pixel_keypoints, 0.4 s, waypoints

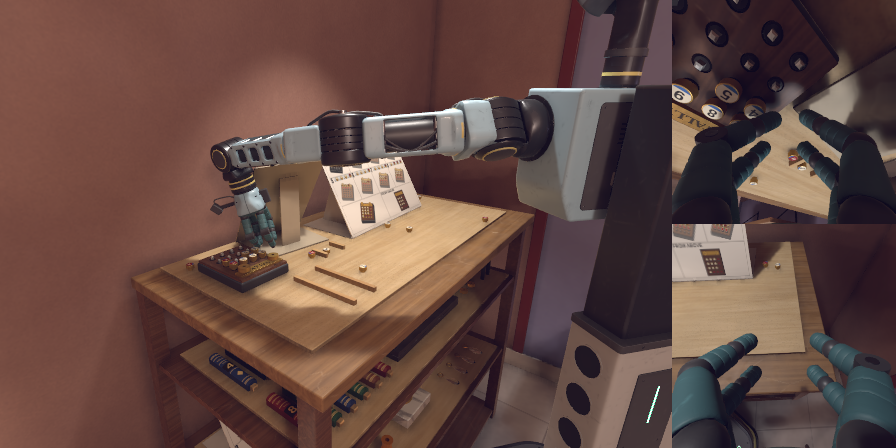R 614 -150 1258, -59 40 70, 66 -24 71, 49, tips 19 -32 131, 19 32 131, -19 32 131, -19 -32 131. L -173 41 963, 29 90 33, -7 -32 94, 15, tips 19 22 131, 19 -10 125, -19 -22 131, -19 22 131. Base. Camera 418, 0 -95 -33

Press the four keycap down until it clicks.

R726398499686430502692426497i500500500m500500500r500499500 L406440487427503498423515478t500501500i500482507m500500500r500500500 B500500500
